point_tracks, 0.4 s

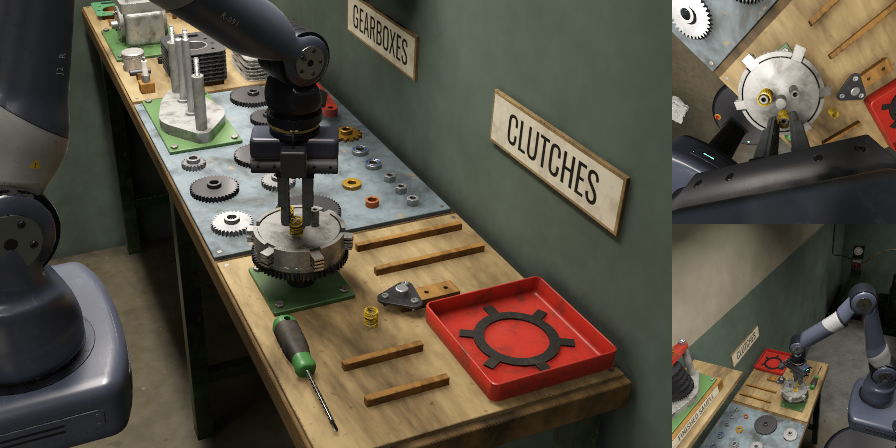R -53 -12 1174, -1 87 50, 100 1 -1, 17. Base. Camera 715, 0 -86 -51
0: (293.7, 131.6, 1.114)
1: (281.4, 213.9, 1.174)
2: (309.1, 214.2, 1.174)
base: (0.000, 0.000, 0.000)

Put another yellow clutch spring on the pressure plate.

0: (293.6, 133.7, 1.116)
1: (283.1, 215.7, 1.176)
2: (307.1, 216.0, 1.176)
